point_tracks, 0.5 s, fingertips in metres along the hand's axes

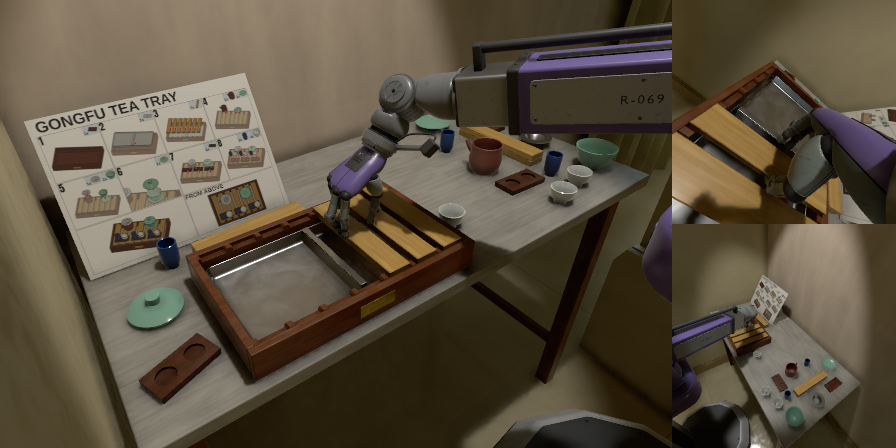R 36 -1 842, 4 81 59, -83 35 -43, 45, tips 16 16 122, 25 77 123, 7 76 123, -8 29 65, -16 31 56. Base. Camera 575, -3 -82 -58
0: (354.2, 163.3, 0.771)
1: (369.5, 216.2, 0.856)
2: (340.1, 228.9, 0.828)
3 thumb: (0.016, 0.016, 0.122)
4 index: (0.025, 0.077, 0.123)
5 middle: (0.007, 0.076, 0.123)
6 ring: (-0.008, 0.029, 0.065)
7 little: (-0.016, 0.031, 0.056)
base: (0.000, 0.000, 0.000)

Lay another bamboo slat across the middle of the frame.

0: (388.4, 128.8, 0.812)
1: (399.8, 182.6, 0.896)
2: (372.7, 193.5, 0.868)
3 thumb: (0.015, 0.016, 0.122)
4 index: (0.021, 0.077, 0.123)
5 middle: (0.004, 0.076, 0.123)
6 ring: (-0.008, 0.028, 0.064)
7 little: (-0.015, 0.031, 0.056)
